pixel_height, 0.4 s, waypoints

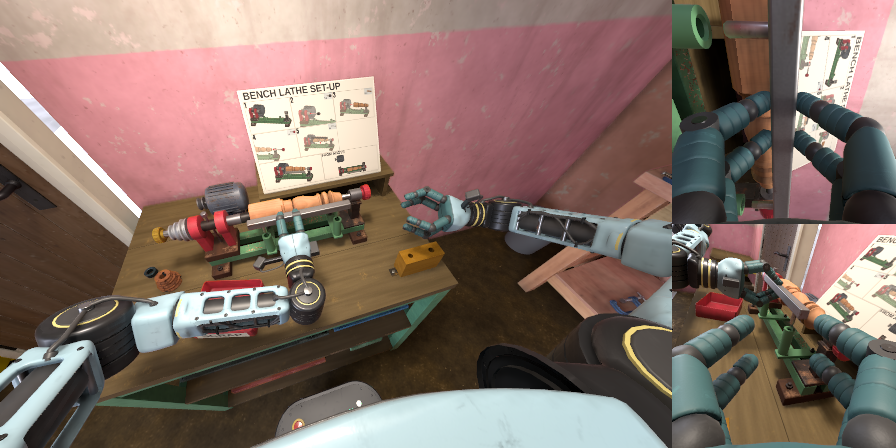R 179 397 378, -100 1 6, 5 -25 97, 45, tips 19 -31 131, 19 31 131, -19 30 131, -19 -31 131. L -117 416 374, -28 1 96, -1 -100 1, 13, tips 18 14 130, 19 -15 130, -19 -15 130, -19 14 130. Base. Head -16 49. Camera 585, 0 76 65, 100 0 0

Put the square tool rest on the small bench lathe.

R408211188500500499501t500500500i500500500r500500500 L288219165500500499488t500480490i500532481m500531482r500472484 B500500500
